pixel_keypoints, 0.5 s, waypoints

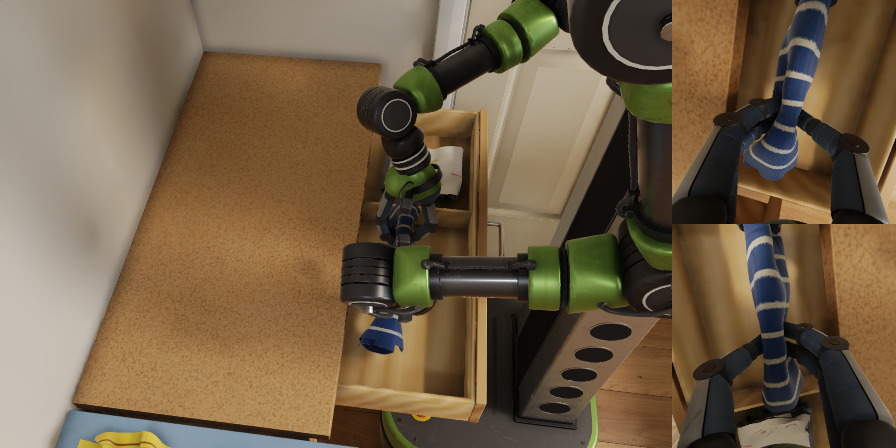R 103 22 1113, -19 78 59, -97 -24 2, 8, tips 0 -22 143, 12 3 146, -12 2 145. L 88 127 1044, -11 25 96, 99 9 9, 11, tips 0 17 143, 12 -9 148, -12 -13 144. Base. Camera 1697, -3 -57 -82

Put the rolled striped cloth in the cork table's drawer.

R576458536567542533557539534t500517495i500486493m500489494 L569623539563636535551635536t500483493i500520490m500508497
